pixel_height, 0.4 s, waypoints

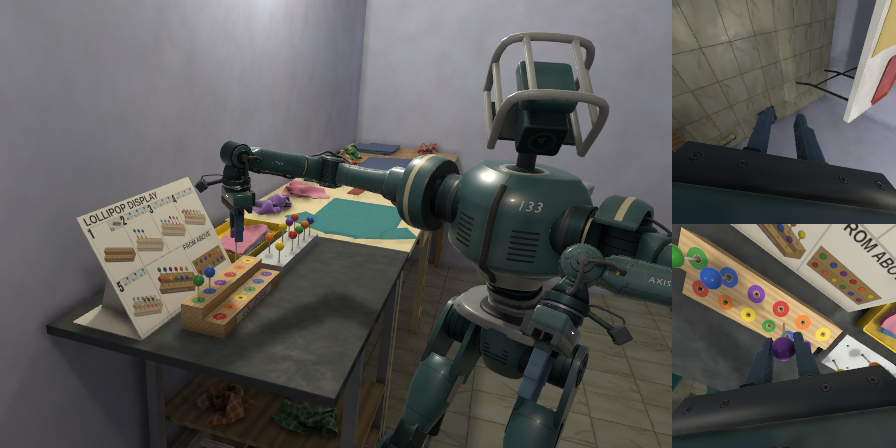R -223 485 1269, 1 100 0, -46 0 89, 25. L 322 478 668, -38 82 -42, -54 -57 -61, 28. Base. Camera 659, 2 33 94, 100 -7 0

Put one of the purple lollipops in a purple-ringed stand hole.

R221246159500500500495 L528390182500500500500 B500500500
